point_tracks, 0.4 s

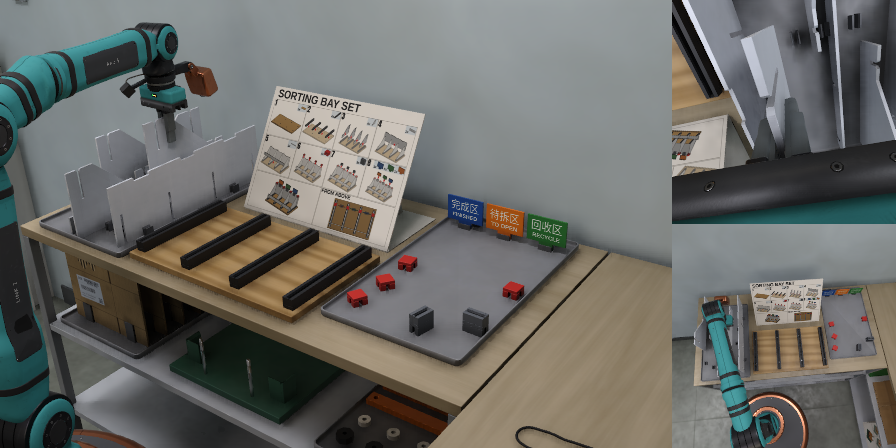R -393 -206 1932, 5 90 44, -78 -24 58, 5. Base. Camera 827, -5 -90 -44
0: (160.6, 86.0, 1.879)
1: (171.5, 136.4, 1.924)
2: (164.6, 134.5, 1.939)
base: (0.000, 0.000, 0.000)

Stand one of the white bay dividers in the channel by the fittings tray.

0: (160.1, 83.9, 1.876)
1: (170.4, 134.3, 1.923)
2: (164.7, 132.8, 1.934)
